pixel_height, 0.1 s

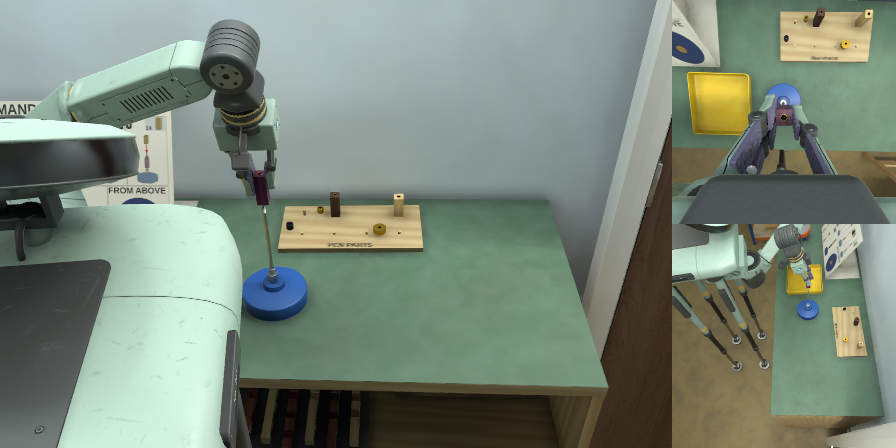R -142 570 874, 2 95 32, 100 -1 -4, 18. Base. Camera 830, -2 61 80, 100 4 0

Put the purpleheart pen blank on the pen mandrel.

R259181252499500499482 B500500500
